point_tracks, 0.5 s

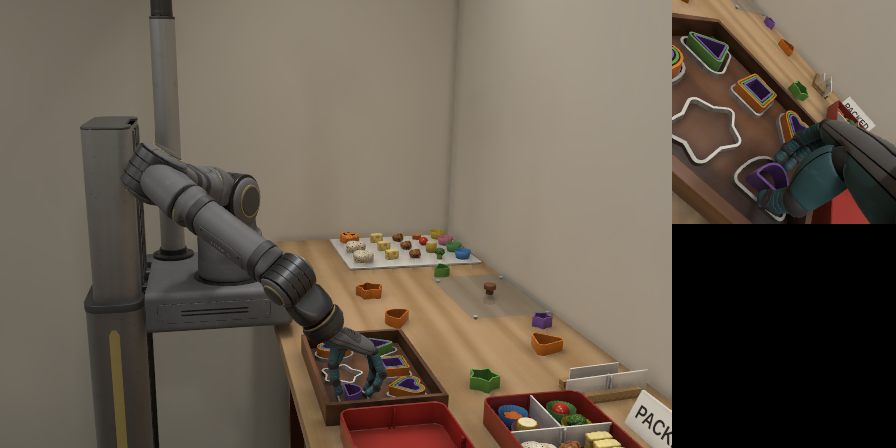R 29 257 1105, -3 96 27, 98 -2 17, 34, tips 13 15 105, 18 61 106, 3 61 106. Base. Camera 547, 1 -97 -24
0: (355.7, 315.5, 1.073)
1: (336.5, 387.3, 1.100)
2: (369.8, 385.1, 1.110)
3: (0.013, 0.015, 0.105)
4: (0.018, 0.061, 0.106)
5: (0.003, 0.061, 0.106)
base: (0.000, 0.000, 0.000)

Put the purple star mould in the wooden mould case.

0: (356.3, 306.5, 1.070)
1: (336.1, 378.7, 1.098)
2: (371.2, 376.6, 1.108)
3: (0.013, 0.014, 0.105)
4: (0.018, 0.064, 0.106)
5: (0.003, 0.064, 0.106)
